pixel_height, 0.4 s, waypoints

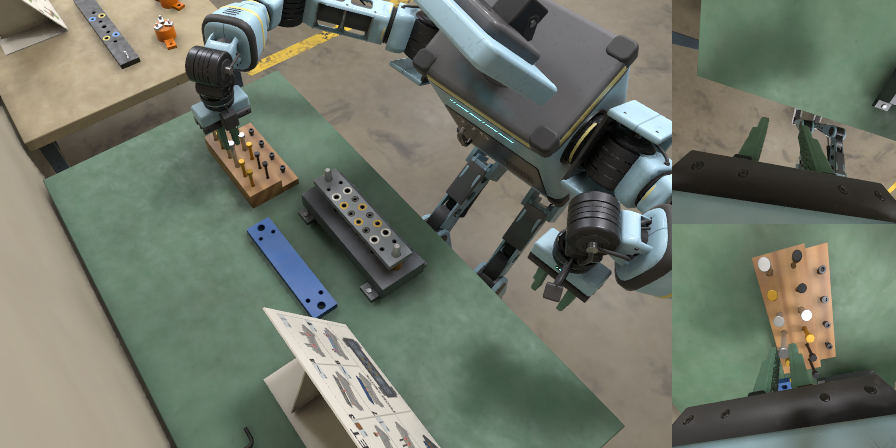R -262 895 843, 1 100 0, 82 -1 57, 14. L 345 855 435, 0 100 -1, -65 1 76, 42. Base. Camera 1028, -2 82 57, 100 3 0

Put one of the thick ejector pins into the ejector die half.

R229114223500500500486 L550292173 B500500500
